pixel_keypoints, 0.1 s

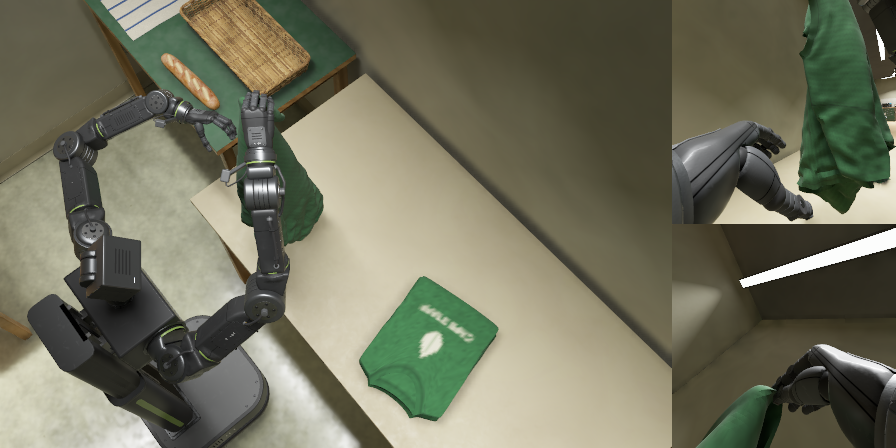R -172 -259 1424, -4 -78 63, -6 -62 -78, 0, tips 11 36 105, 19 43 106, 3 42 107, -11 38 103, -23 40 92. L -325 -230 1940, 50 81 30, -84 37 41, 69, tips 13 1 105, 18 -81 105, 3 -81 105, -10 -81 102, -23 -81 89. Base. Camera 2030, -4 -40 -92

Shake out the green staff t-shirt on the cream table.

R417374504415320503413309504t510547467i495472484m502484490r500501500l500501500 L364318501372385495399364497t500500500i500500500m500500500r500500500l499500500 B500500500
